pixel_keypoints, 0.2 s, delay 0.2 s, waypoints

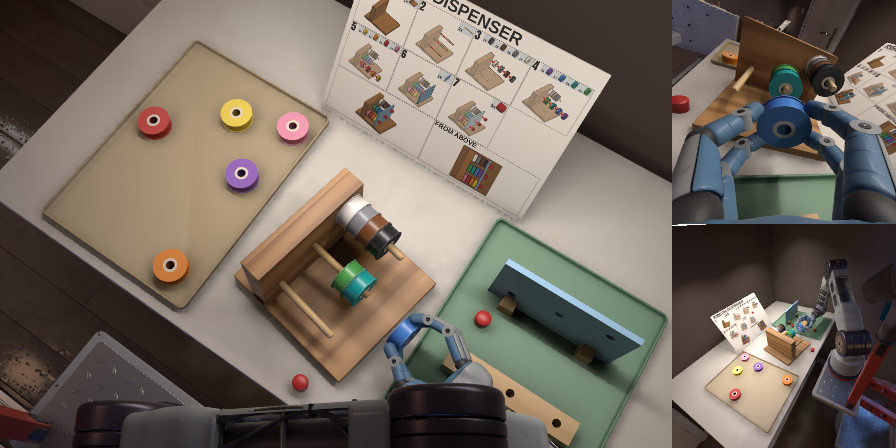R 109 171 1044, -64 -62 44, 65 -75 -11, 40, tips 18 -28 146, 18 28 146, -18 28 146, -18 -28 146. Base. Camera 1124, -1 -37 -93

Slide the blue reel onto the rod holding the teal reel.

R613722511548655510567622512t499513496i500481494m500481495r500520494 B500500500
